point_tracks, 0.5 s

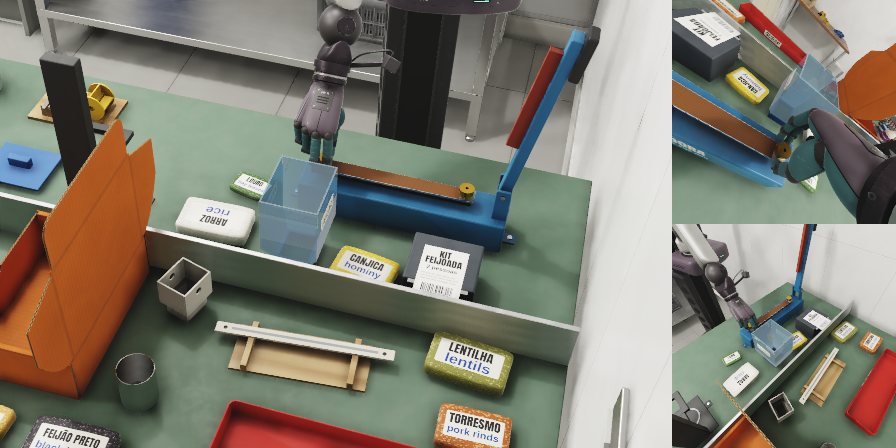R -17 -119 1713, -2 71 70, -30 67 -68, 30, tips 15 25 125, 24 69 125, 7 70 126, -10 40 66, -22 39 60. Base. Camera 2055, 4 -70 -71
0: (327.0, 104.3, 1.629)
1: (329.9, 148.9, 1.730)
2: (321.6, 166.0, 1.696)
3: (0.015, 0.025, 0.125)
4: (0.024, 0.069, 0.125)
5: (0.007, 0.070, 0.126)
6: (-0.010, 0.040, 0.066)
7: (-0.022, 0.039, 0.060)
base: (0.000, 0.000, 0.000)

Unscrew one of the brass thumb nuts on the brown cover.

0: (327.7, 103.1, 1.626)
1: (337.5, 154.1, 1.717)
2: (311.5, 158.6, 1.704)
5: (0.006, 0.069, 0.126)
7: (-0.021, 0.039, 0.060)
